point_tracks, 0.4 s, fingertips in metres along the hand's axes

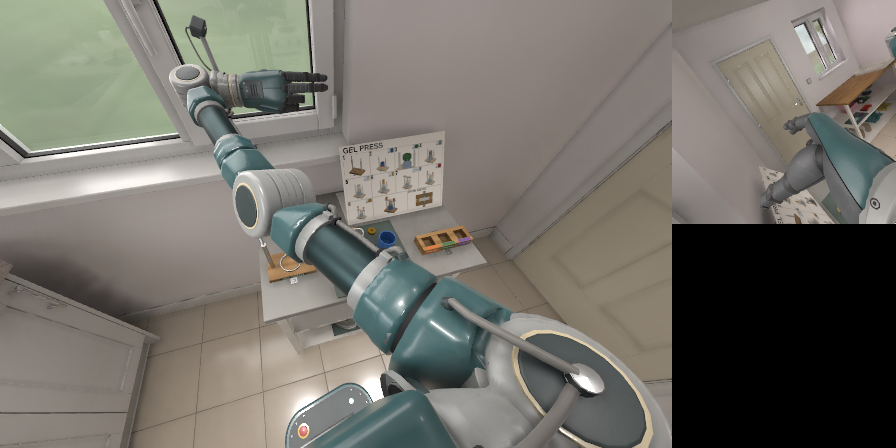R -73 -317 524, 67 -38 64, 74 34 -58, 96, tips 15 -12 123, 23 106 124, 6 106 125, -10 39 71, -22 38 64. Base. Head -26 51. Camera 736, 0 -63 -78
0: (255.1, 81.5, 0.447)
1: (286.5, 81.9, 0.557)
2: (320.8, 81.6, 0.490)
3 thumb: (0.015, -0.012, 0.123)
4 index: (0.023, 0.106, 0.124)
5 middle: (0.006, 0.106, 0.125)
6 ring: (-0.010, 0.039, 0.071)
7 little: (-0.022, 0.038, 0.064)
base: (0.000, 0.000, 0.000)
head: (-0.455, 0.890)

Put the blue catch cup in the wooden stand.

0: (264.5, 88.0, 0.448)
1: (292.9, 84.3, 0.556)
2: (328.7, 81.7, 0.487)
5 middle: (0.005, 0.106, 0.125)
6 ring: (-0.010, 0.039, 0.068)
7 little: (-0.022, 0.040, 0.061)
head: (-0.454, 0.890)
